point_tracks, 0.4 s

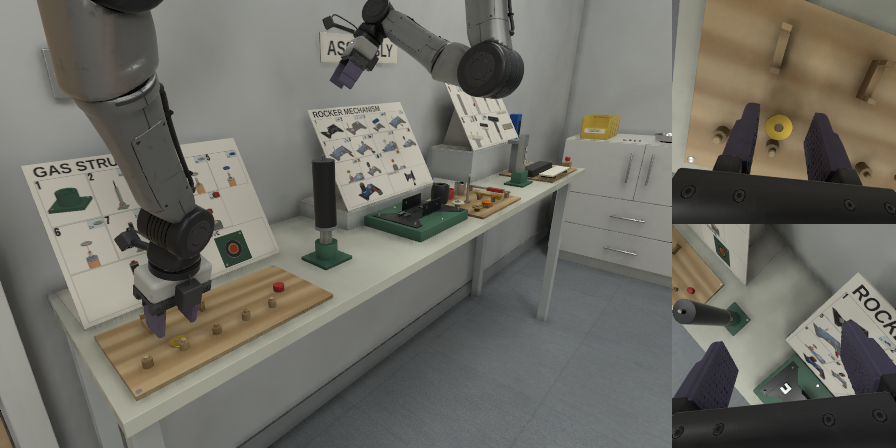R 15 -358 985, -54 82 18, -20 -33 92, 94. L -256 145 616, -25 83 50, 62 -26 74, 43. Base. Camera 1168, -3 -94 -34
0: (367.7, 36.2, 0.964)
1: (346.4, 79.6, 0.933)
2: (336.4, 79.9, 1.038)
10: (174.4, 254.9, 0.556)
11: (189.0, 307.3, 0.639)
12: (151.8, 324.8, 0.593)
base: (0.000, 0.000, 0.000)

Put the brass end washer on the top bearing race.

0: (367.8, 36.3, 0.964)
1: (346.5, 79.8, 0.933)
2: (336.6, 80.0, 1.038)
10: (182.9, 262.3, 0.549)
11: (185.4, 307.5, 0.638)
12: (151.5, 327.8, 0.587)
